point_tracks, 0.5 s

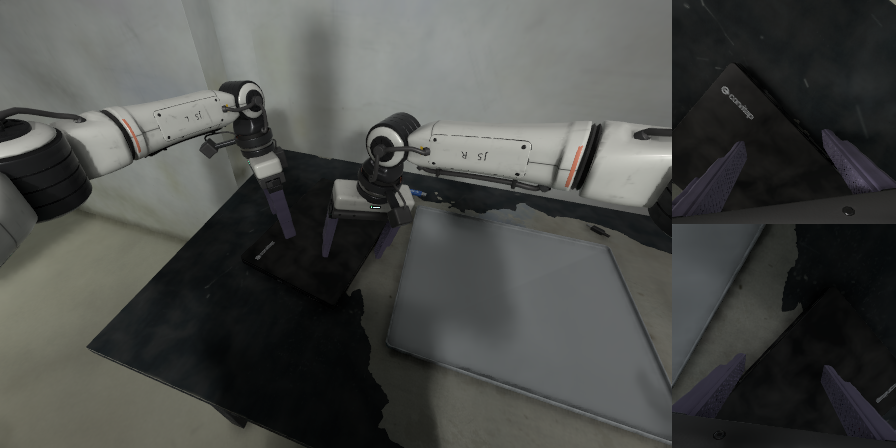R 34 53 577, -18 65 74, -98 -5 -19, 100. L -123 -11 642, 16 78 60, -42 -50 76, 99. Base. Head 8 44. Camera 481, 0 -72 -70
0: (366.9, 208.8, 0.488)
1: (379.5, 250.0, 0.588)
2: (322.6, 248.0, 0.565)
10: (265.1, 171.2, 0.570)
11: (274.5, 206.3, 0.688)
12: (288.9, 232.0, 0.597)
base: (0.000, 0.000, 0.000)
head: (0.145, 0.774)

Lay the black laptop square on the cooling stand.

0: (362.3, 213.6, 0.500)
1: (374.8, 253.1, 0.601)
2: (319.0, 250.8, 0.577)
10: (269.7, 178.4, 0.576)
11: (278.4, 211.9, 0.694)
12: (293.3, 238.2, 0.603)
head: (0.147, 0.774)
